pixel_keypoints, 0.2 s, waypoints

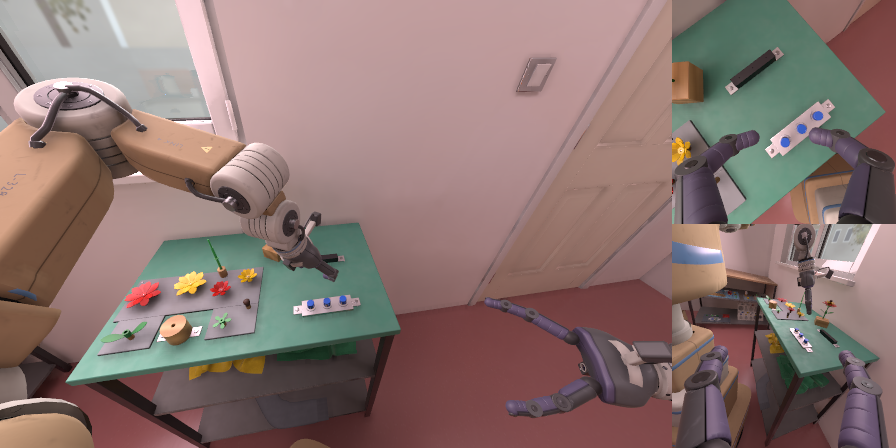R 261 193 346, -94 1 35, 23 -73 65, 126, tips 0 -74 146, 0 74 147. L -52 112 534, 19 51 84, 89 28 -37, 53, tips 0 35 134, 0 -34 134. Base. Camera 530, 0 -80 -60

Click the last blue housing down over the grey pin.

done
